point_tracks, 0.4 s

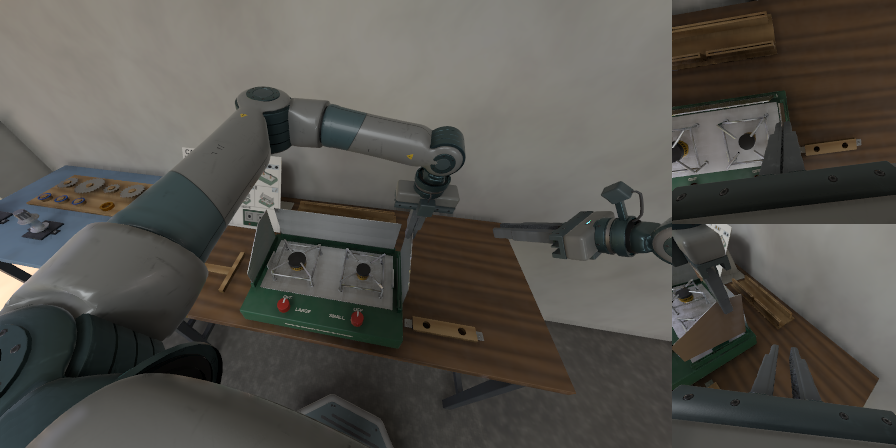R 413 16 564, -40 -2 92, 85 -38 36, 20. L 205 25 628, 2 62 79, 98 13 -13, 1. Base. Head 23 46. Camera 709, 0 -69 -72
0: (567.1, 232.5, 0.454)
1: (497.6, 232.7, 0.557)
2: (507.0, 226.4, 0.571)
10: (421.5, 202.0, 0.533)
11: (413.4, 232.6, 0.626)
12: (405.6, 231.6, 0.629)
base: (0.000, 0.000, 0.000)
head: (0.401, 0.799)

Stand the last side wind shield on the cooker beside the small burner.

0: (567.2, 232.5, 0.454)
1: (497.6, 232.7, 0.556)
2: (507.0, 226.4, 0.571)
10: (418.7, 208.4, 0.549)
11: (411.0, 237.5, 0.642)
12: (403.8, 236.6, 0.644)
head: (0.400, 0.799)
